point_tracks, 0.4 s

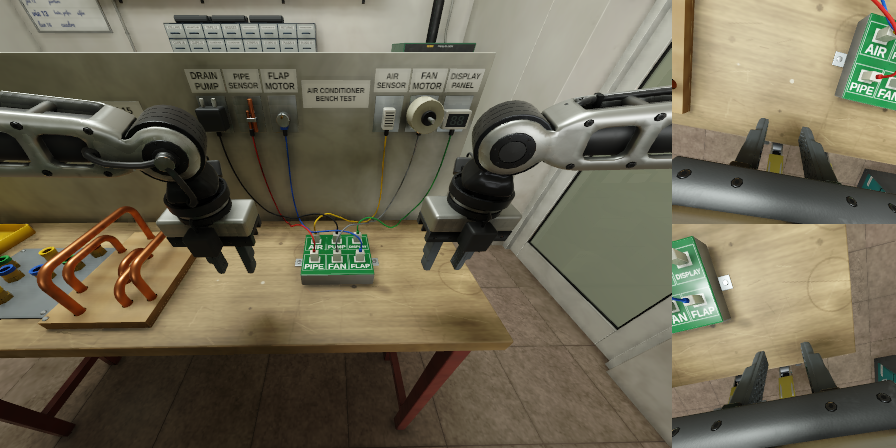R 179 63 377, 0 73 68, 100 -1 2, 41. L -167 68 374, 1 72 70, 100 -1 0, 38. Base. Head -2 38. Camera 1286, 0 -79 -62
0: (471.0, 204.1, 0.295)
1: (423.3, 260.6, 0.376)
2: (459.1, 260.0, 0.377)
10: (205.7, 209.1, 0.290)
11: (252.4, 263.5, 0.374)
12: (217.7, 263.9, 0.374)
base: (0.000, 0.000, 0.000)
head: (-0.035, 0.664)

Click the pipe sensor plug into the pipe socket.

0: (471.1, 204.3, 0.295)
1: (423.4, 260.7, 0.376)
2: (459.2, 260.1, 0.377)
10: (202.9, 207.9, 0.291)
11: (250.0, 263.9, 0.373)
12: (213.4, 264.1, 0.372)
